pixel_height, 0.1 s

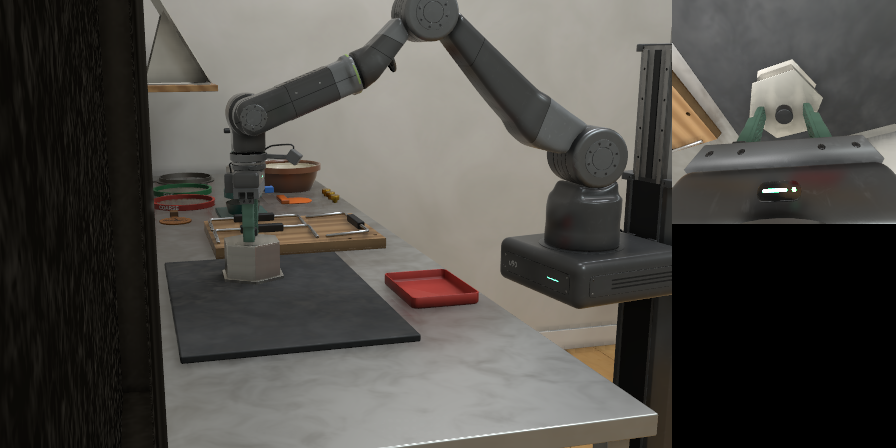R -163 331 1484, 0 100 0, -1 0 -100, 54. Camera 429, 0 21 98, 100 0 0

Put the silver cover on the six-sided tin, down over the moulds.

R249222116500501500500
